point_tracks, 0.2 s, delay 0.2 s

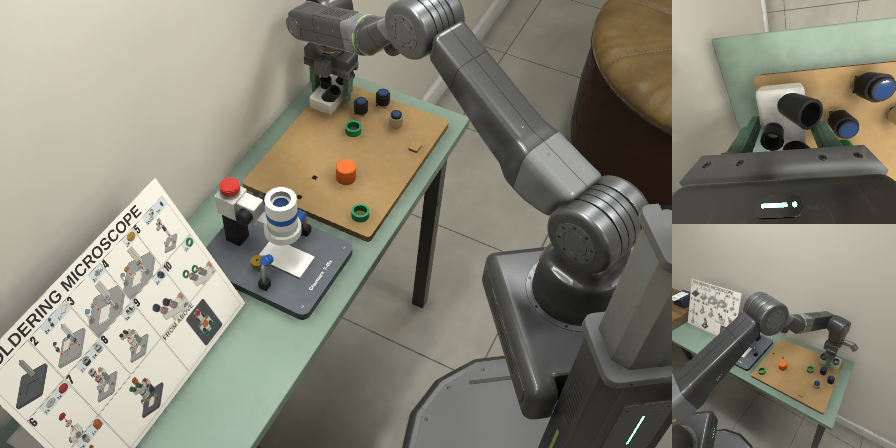R -11 -297 1828, 0 64 77, 87 38 -32, 70. Base. Camera 1236, -1 -64 -77
0: (329.9, 47.9, 1.735)
1: (313.2, 84.3, 1.842)
2: (347.7, 97.5, 1.813)
base: (0.000, 0.000, 0.000)

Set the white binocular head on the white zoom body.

0: (329.9, 46.9, 1.733)
1: (317.2, 84.9, 1.836)
2: (343.6, 94.9, 1.815)
